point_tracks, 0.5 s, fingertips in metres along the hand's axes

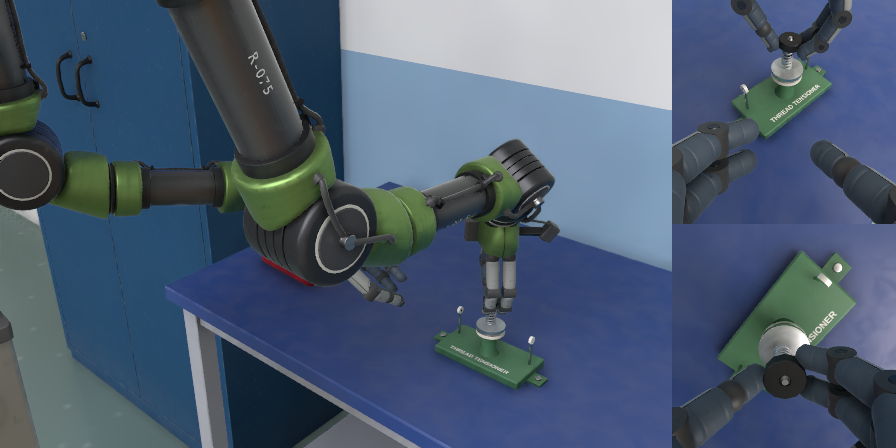R 232 112 1129, 2 90 43, 3 43 -90, 18, tips 0 -19 144, 12 16 145, -12 16 145. L 84 95 1122, 81 53 25, -1 44 -90, 34, tips 0 26 145, 12 -25 147, -12 -25 147. Base. Camera 708, -3 -90 -44
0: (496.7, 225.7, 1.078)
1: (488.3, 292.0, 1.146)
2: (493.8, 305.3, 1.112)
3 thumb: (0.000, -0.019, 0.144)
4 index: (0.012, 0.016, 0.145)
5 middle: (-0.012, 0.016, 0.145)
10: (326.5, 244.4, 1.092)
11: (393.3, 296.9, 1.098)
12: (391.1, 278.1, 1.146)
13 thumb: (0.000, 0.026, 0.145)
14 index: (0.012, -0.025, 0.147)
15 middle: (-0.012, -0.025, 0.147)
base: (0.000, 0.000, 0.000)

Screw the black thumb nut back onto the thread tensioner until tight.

0: (497.5, 225.2, 1.076)
1: (494.2, 290.1, 1.148)
2: (490.7, 305.4, 1.110)
3 thumb: (0.000, -0.023, 0.145)
4 index: (0.012, 0.020, 0.146)
5 middle: (-0.012, 0.020, 0.146)
10: (326.7, 244.6, 1.091)
11: (393.5, 297.0, 1.097)
12: (391.3, 278.2, 1.146)
